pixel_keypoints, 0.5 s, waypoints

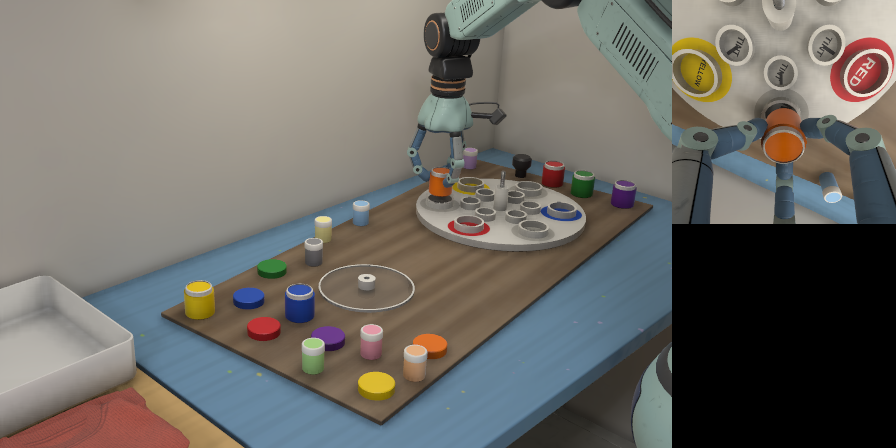R 188 -87 1544, -2 91 41, -63 30 -71, 35, tips 0 -26 145, 22 13 145, -21 13 145. Base. Camera 628, 1 -91 -41

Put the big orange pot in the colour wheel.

R608335504610426501597435508t500524488i470481480m528484482 B500500500
